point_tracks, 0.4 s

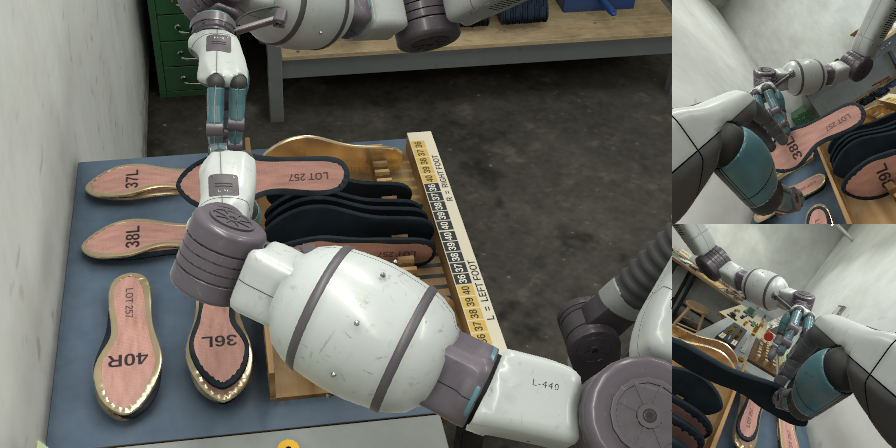R -149 -103 1338, 0 99 17, 9 17 -98, 2, tips 21 45 153, 29 68 155, 6 68 154. L -129 -15 1241, -8 29 95, 10 95 -28, 67, tips 22 -14 153, 30 -101 155, 5 -102 154. Base. Camera 993, 1 -75 -66
0: (226.3, 61.1, 1.318)
1: (227.9, 148.0, 1.349)
2: (227.5, 149.5, 1.327)
3: (0.021, 0.045, 0.153)
4: (0.029, 0.068, 0.155)
5: (0.006, 0.068, 0.154)
10: (232.5, 180.3, 1.127)
11: (237.2, 243.7, 1.229)
12: (232.4, 179.5, 1.253)
13: (0.022, -0.014, 0.153)
14: (0.030, -0.101, 0.155)
15: (0.005, -0.102, 0.154)
base: (0.000, 0.000, 0.000)

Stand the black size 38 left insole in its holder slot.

0: (285.3, 87.2, 1.253)
1: (280.5, 169.3, 1.314)
2: (281.6, 175.2, 1.296)
3: (0.023, 0.062, 0.147)
4: (0.029, 0.056, 0.150)
5: (0.006, 0.063, 0.151)
10: (216.6, 219.1, 1.086)
11: (224.7, 297.8, 1.170)
12: (220.0, 235.5, 1.211)
13: (0.022, -0.015, 0.153)
15: (0.006, -0.102, 0.154)
